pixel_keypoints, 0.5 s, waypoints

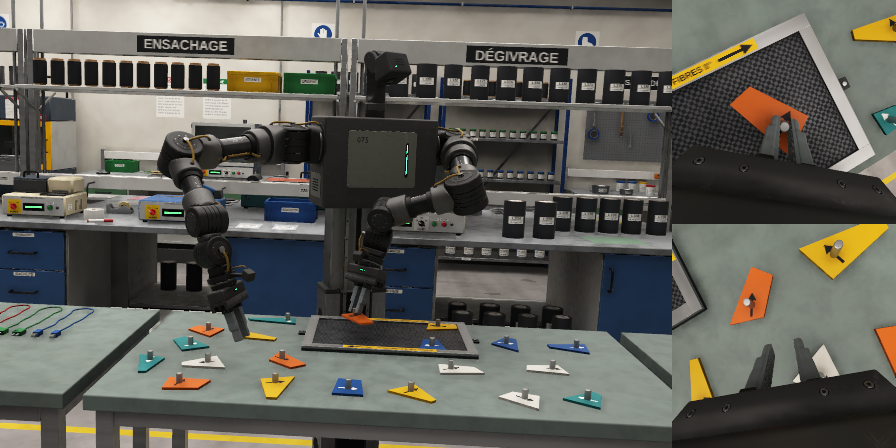R -228 265 1753, 32 95 5, -31 15 -94, 28. L 55 235 2009, -30 94 -17, -73 -12 67, 12. Base. Camera 581, 4 -99 -14

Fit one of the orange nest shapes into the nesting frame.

R354597487376662489370671487 L512559530493613541495616543 B500500500
